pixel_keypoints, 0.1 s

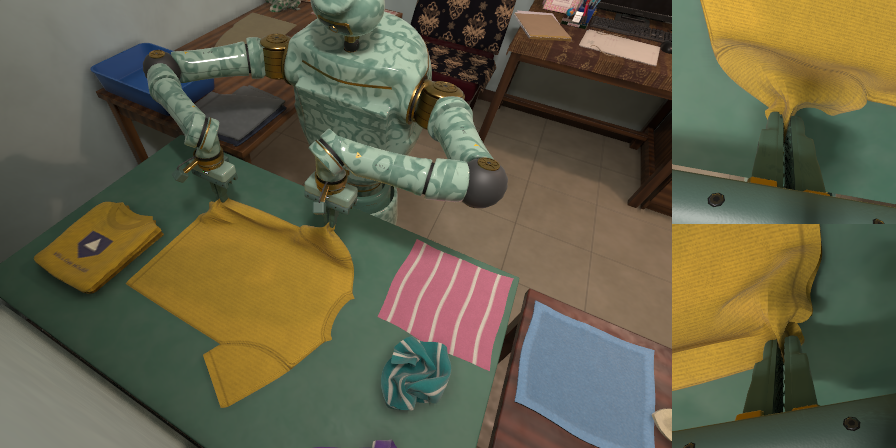R -312 -75 988, -3 64 77, -88 -38 29, 4. L -14 -8 881, -2 64 77, -87 -39 29, 4. Base. Camera 1541, 3 -64 -77

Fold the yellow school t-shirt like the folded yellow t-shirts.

R370409485384461487379458485 L487446463484500465490503467 B500500500
